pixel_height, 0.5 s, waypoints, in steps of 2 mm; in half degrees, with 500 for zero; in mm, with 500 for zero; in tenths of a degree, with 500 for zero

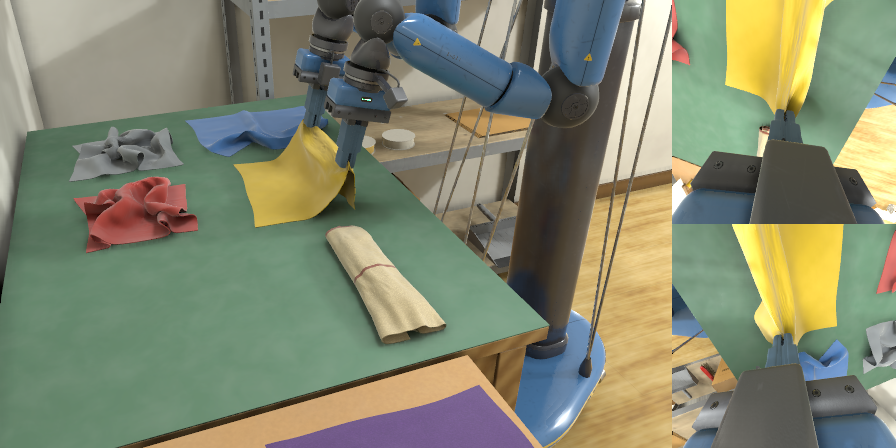R -51 418 1107, -23 97 -7, -92 -24 -31, 2. L 9 418 928, -23 97 -7, 92 24 31, 3. Base. Camera 1312, -1 50 86, 100 2 0

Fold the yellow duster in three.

R322126437496500511498 L357165438496500511503 B500499500
